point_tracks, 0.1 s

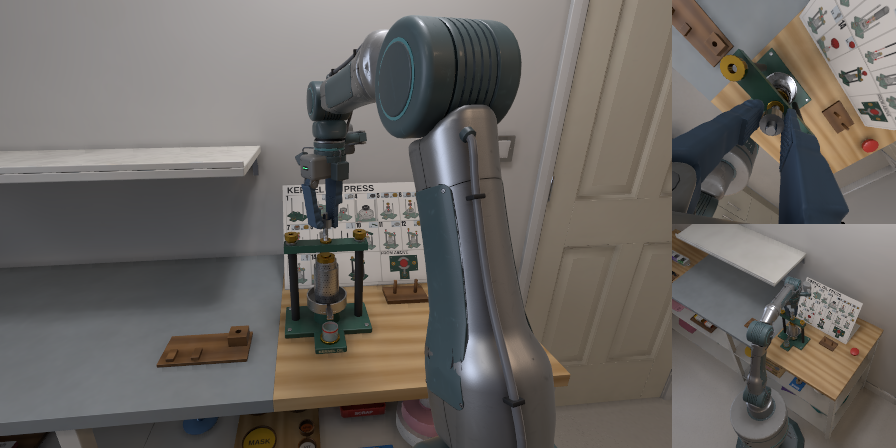R -13 -6 768, 0 94 35, 77 -22 59, 27. Base. Camera 515, -1 -94 -35
0: (328.4, 165.8, 0.727)
1: (320.4, 222.5, 0.755)
2: (337.0, 217.9, 0.782)
base: (0.000, 0.000, 0.000)

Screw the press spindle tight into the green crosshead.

0: (328.5, 166.0, 0.725)
1: (322.1, 222.1, 0.758)
2: (336.6, 218.7, 0.777)
